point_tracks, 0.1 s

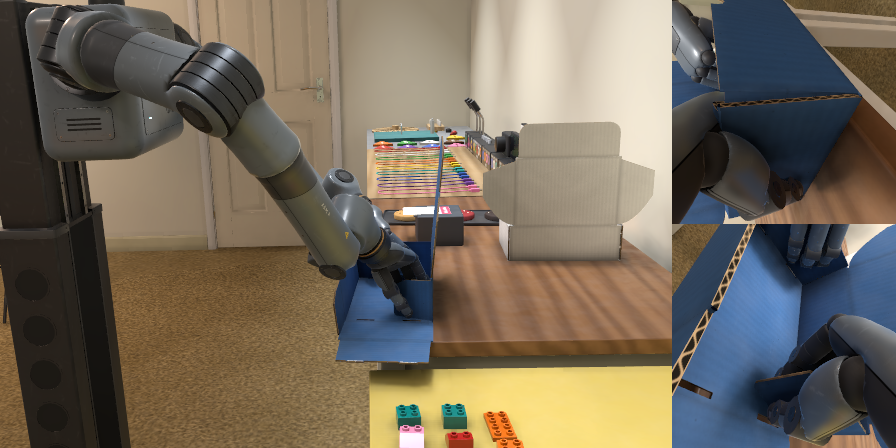R 127 148 1211, 41 91 9, 42 -27 87, 0, tips 16 37 123, 24 52 123, 6 52 123, -13 54 120. L 138 86 1413, 75 64 16, 1 -25 97, 6, tips 17 -36 124, 24 -57 125, 6 -59 125, -14 -60 121. Base. Camera 1247, -4 -97 -25
0: (380.0, 245.0, 1.200)
1: (405.3, 308.9, 1.202)
2: (409.0, 304.6, 1.219)
3: (0.016, 0.037, 0.123)
4: (0.024, 0.052, 0.123)
5: (0.006, 0.052, 0.123)
6: (-0.013, 0.054, 0.120)
10: (358.6, 227.2, 1.393)
11: (401.5, 262.7, 1.425)
12: (402.6, 266.6, 1.400)
13: (0.017, -0.036, 0.124)
14: (0.024, -0.057, 0.125)
15: (0.006, -0.059, 0.125)
16: (-0.014, -0.060, 0.121)
base: (0.000, 0.000, 0.000)

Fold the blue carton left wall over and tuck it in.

0: (383.8, 247.3, 1.202)
1: (408.6, 311.2, 1.204)
2: (412.2, 307.0, 1.221)
3: (0.019, 0.051, 0.119)
4: (0.024, 0.045, 0.121)
5: (0.006, 0.049, 0.122)
10: (361.9, 229.1, 1.396)
11: (404.4, 265.2, 1.425)
12: (405.2, 268.2, 1.405)
13: (0.017, -0.043, 0.122)
14: (0.024, -0.054, 0.124)
15: (0.006, -0.054, 0.124)
16: (-0.014, -0.058, 0.120)
